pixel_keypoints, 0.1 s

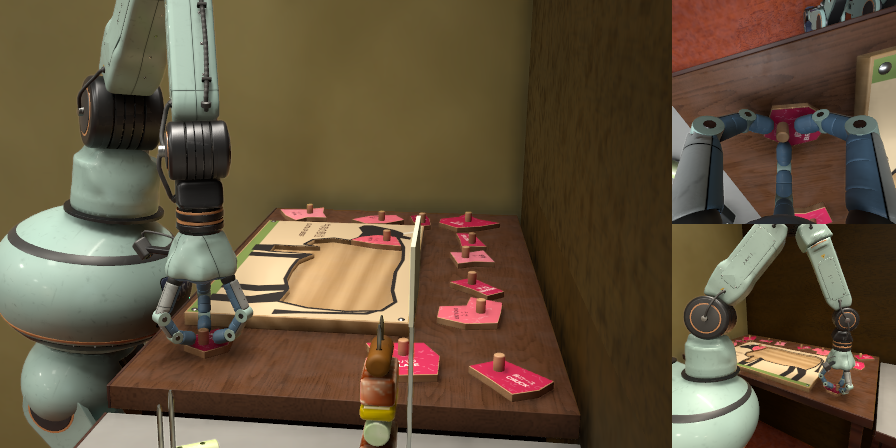R -173 152 1087, -1 97 24, 79 -15 60, 27, tips 0 -21 133, 19 11 133, -19 11 133. Base. Camera 424, 0 -97 -24

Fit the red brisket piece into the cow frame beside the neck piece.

R365540500355675501383665499t500503500i498499500m503499500
